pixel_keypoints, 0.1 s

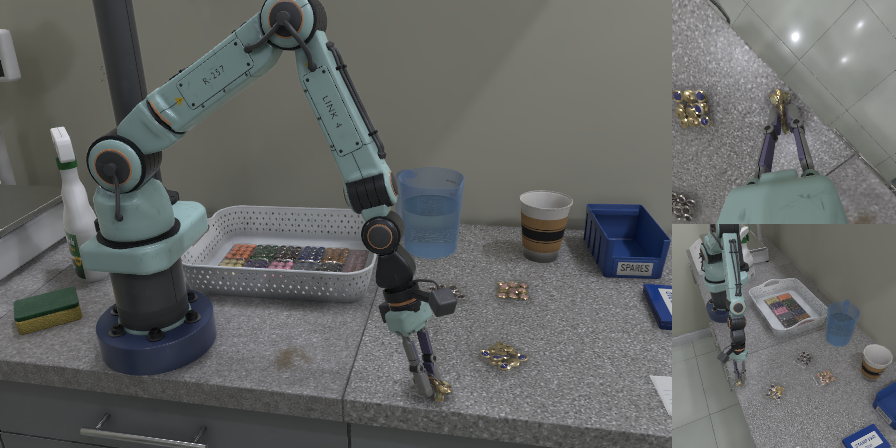R 118 199 777, 30 94 15, -69 32 -65, 8. Camera 521, -4 -91 -40

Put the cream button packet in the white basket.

R562569490594693488583706492
